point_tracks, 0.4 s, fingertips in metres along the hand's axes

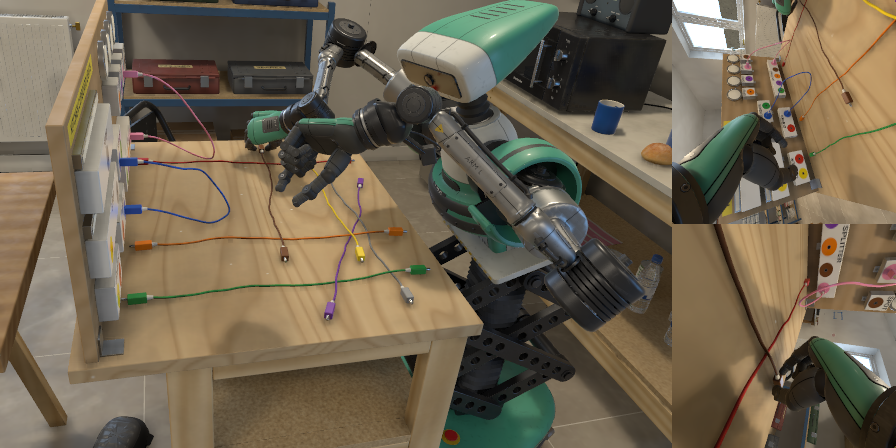R -179 -183 1401, -19 20 96, -98 3 -20, 8, tips 15 30 124, 15 63 126, 6 43 74, -10 40 66, -21 39 59. L -65 -49 856, -64 77 -2, 57 46 -68, 18, tips 16 -24 125, 15 -70 125, 6 -43 74, -10 -40 66, -21 -39 60. Base. Camera 569, 9 -86 -50
0: (263.8, 129.0, 1.286)
1: (265.9, 146.5, 1.404)
2: (253.9, 146.5, 1.398)
3 thumb: (0.015, 0.030, 0.124)
4 index: (0.015, 0.063, 0.126)
5 middle: (0.006, 0.043, 0.074)
6 ring: (-0.010, 0.040, 0.066)
7 little: (-0.021, 0.039, 0.059)
10: (342.9, 126.5, 0.859)
11: (297.3, 195.0, 0.843)
12: (283.8, 184.2, 0.869)
13 thumb: (0.016, -0.024, 0.125)
14 index: (0.015, -0.070, 0.125)
15 middle: (0.006, -0.043, 0.074)
16 ring: (-0.010, -0.040, 0.066)
17 little: (-0.021, -0.039, 0.060)
base: (0.000, 0.000, 0.000)

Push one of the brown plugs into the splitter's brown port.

0: (264.3, 129.7, 1.287)
1: (264.5, 147.2, 1.404)
2: (256.1, 147.2, 1.400)
3 thumb: (0.015, 0.035, 0.124)
4 index: (0.016, 0.055, 0.126)
6 ring: (-0.010, 0.041, 0.065)
7 little: (-0.021, 0.039, 0.060)
10: (343.0, 126.5, 0.859)
11: (297.4, 195.1, 0.843)
12: (283.9, 184.2, 0.869)
13 thumb: (0.015, -0.024, 0.125)
15 middle: (0.007, -0.043, 0.073)
16 ring: (-0.010, -0.041, 0.066)
